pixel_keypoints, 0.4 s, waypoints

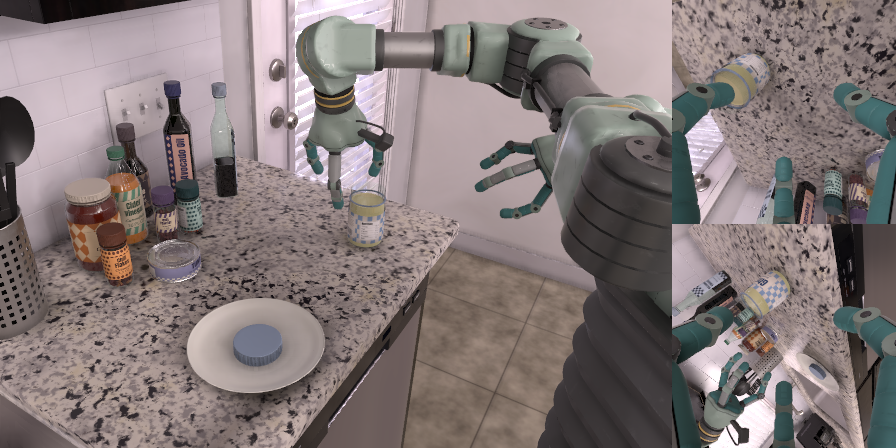R 280 -66 977, -78 37 50, 1 81 -59, 93, tips 0 -55 146, 47 27 147, -47 27 147. L 12 -76 924, 9 69 72, -16 72 -68, 92, tips 0 54 146, 47 -27 146, -47 -27 146. Camera 590, 3 -86 -51

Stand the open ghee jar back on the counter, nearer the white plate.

R721400500649410499661479502t500499500i500500500m500500500 L521339572515450581538384564t500500500i500500500m500500500
